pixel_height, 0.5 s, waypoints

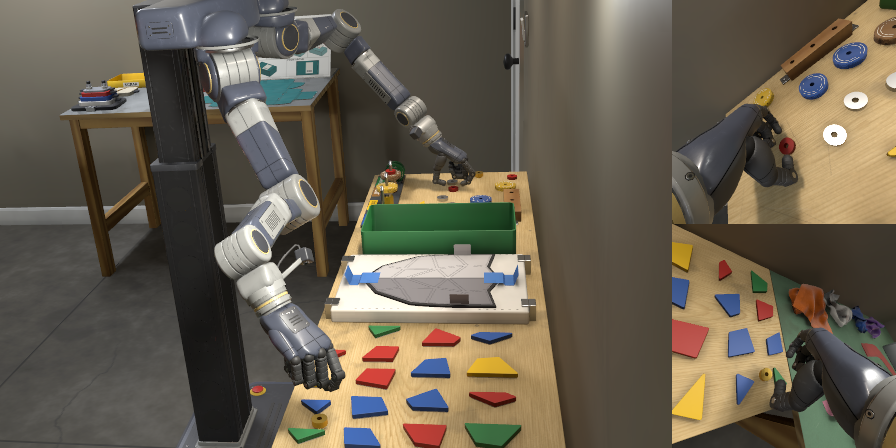R -92 702 1068, 0 100 0, 73 0 -69, 24, tips 16 20 106, 17 74 108, 6 44 74, -10 40 66, -22 39 60. L 260 765 2094, -2 100 -8, -97 0 23, 23, tips 16 -21 107, 16 -74 108, 6 -44 74, -10 -40 66, -21 -39 59. Base. Camera 775, -3 38 93, 100 8 0

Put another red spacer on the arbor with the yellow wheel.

R313385073500500500501t500500501i500500500m500500500l500500500 L452190000500500500496t500499499i500503500m500500500r500500500l500500500 B500500500
